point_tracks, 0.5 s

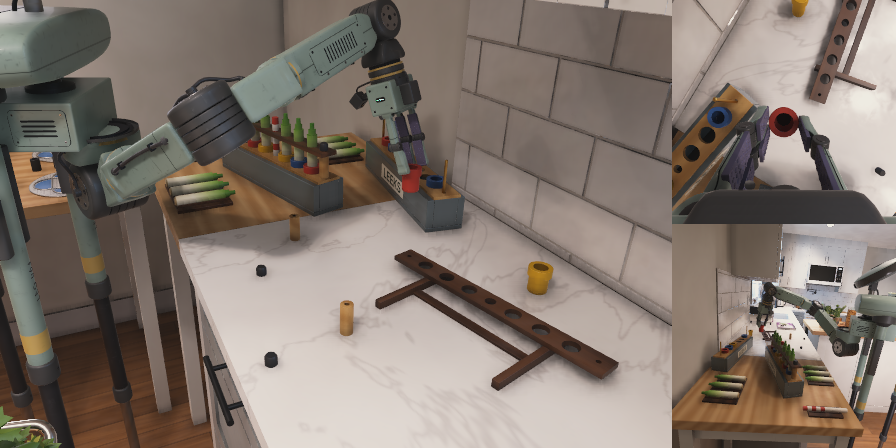R 132 -115 1035, 27 93 24, -56 36 -75, 37. Base. Camera 512, 1 -90 -44
0: (391.4, 94.3, 1.005)
1: (414.9, 155.3, 1.056)
2: (400.4, 163.9, 1.013)
base: (0.000, 0.000, 0.000)

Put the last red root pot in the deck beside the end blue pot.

0: (406.2, 81.7, 1.108)
1: (425.2, 137.9, 1.161)
2: (414.9, 144.6, 1.120)
